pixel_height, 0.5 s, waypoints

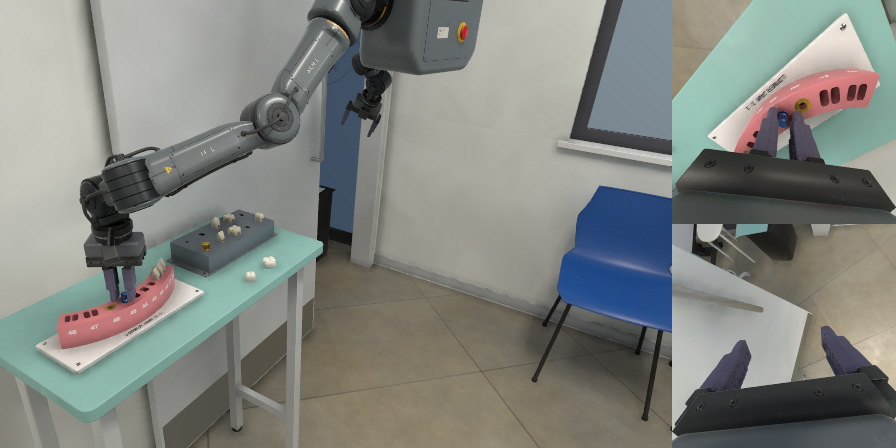R 99 404 1714, -26 84 48, 93 35 -10, 94. L -386 536 783, 0 100 0, -99 0 -16, 19. Base. Camera 618, 2 42 91, 100 -6 0

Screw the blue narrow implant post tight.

R356126213 L123292080500369500500 B500500500
